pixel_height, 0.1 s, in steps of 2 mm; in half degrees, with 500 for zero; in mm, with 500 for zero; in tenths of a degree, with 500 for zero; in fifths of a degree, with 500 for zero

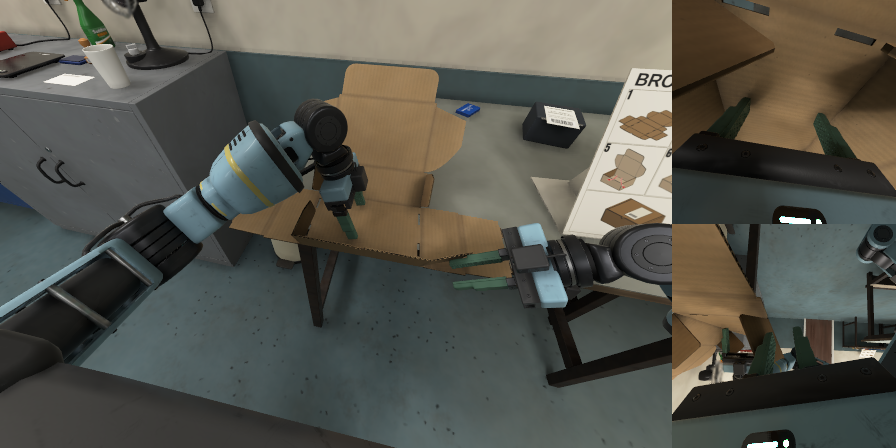R 206 368 206, -81 57 17, -5 23 -97, 26. L 43 395 361, 33 94 -8, 23 0 97, 89. Base. Head 11 49. Camera 1212, 0 76 65, 100 0 0

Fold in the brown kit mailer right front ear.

R447263425510494505540 L355218405499500500501 B500500500
